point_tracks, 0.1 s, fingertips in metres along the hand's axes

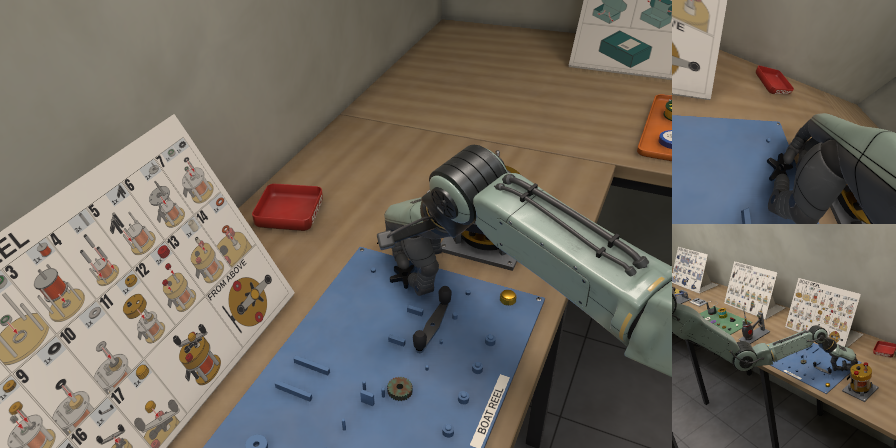R 109 76 952, 8 80 60, -30 -55 78, 10, tips 23 35 128, 24 74 130, 8 53 84, -13 48 75. Base. Camera 635, -8 -80 -60
0: (409.3, 208.6, 0.880)
1: (414.0, 281.7, 0.940)
2: (406.1, 269.3, 0.963)
3 thumb: (0.023, 0.035, 0.128)
4 index: (0.024, 0.074, 0.130)
5 middle: (0.008, 0.053, 0.084)
6 ring: (-0.013, 0.048, 0.075)
base: (0.000, 0.000, 0.000)

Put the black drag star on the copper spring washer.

0: (409.2, 208.8, 0.880)
1: (413.8, 281.6, 0.941)
2: (406.1, 269.6, 0.963)
4 index: (0.024, 0.073, 0.129)
5 middle: (0.008, 0.053, 0.082)
6 ring: (-0.013, 0.049, 0.073)
